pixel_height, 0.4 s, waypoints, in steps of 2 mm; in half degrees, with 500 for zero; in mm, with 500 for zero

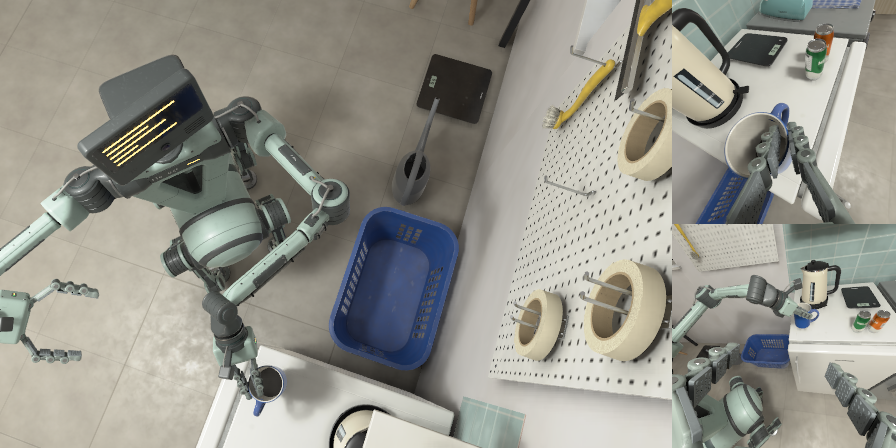R -482 998 65, 82 57 -7, -30 32 -90, 116. L -192 1195 -63, 18 72 -67, -97 0 -26, 12. Camera 2181, 0 97 26, 100 0 0

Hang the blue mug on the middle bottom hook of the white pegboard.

R089324591 L287351534484495503488
